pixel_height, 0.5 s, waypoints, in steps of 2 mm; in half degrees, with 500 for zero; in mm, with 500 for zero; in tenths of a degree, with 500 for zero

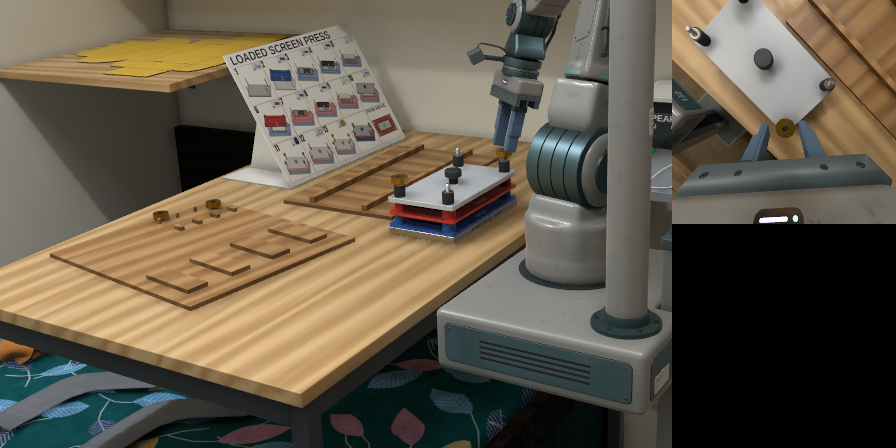R 270 498 1828, -23 97 -6, -25 0 97, 42. Base. Camera 1461, -2 33 94, 100 7 0

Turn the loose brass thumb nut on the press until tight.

R503141481516398481500 B500500500
